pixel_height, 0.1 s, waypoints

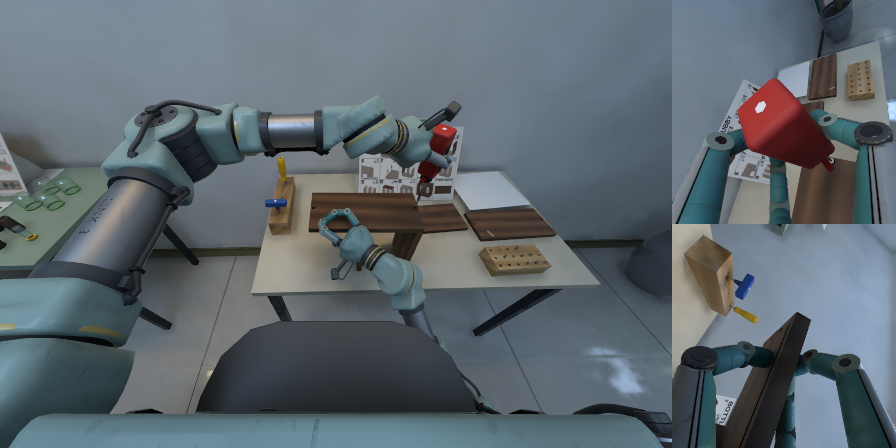R -30 443 399, -71 -1 70, 0 -100 -1, 10, tips 0 -19 132, 3 7 132, -8 8 131. L 215 270 456, 73 45 51, 54 7 -84, 31, tips 0 38 146, 7 -15 140, -9 -13 141. Base. Head 0 49. Camera 688, 0 75 66, 100 0 0

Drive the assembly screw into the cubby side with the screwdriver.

R324220244498499499503t500525475i485475479m523484473 L430153408499503501485t501453474i492532485m502529491 B500500500 E504499
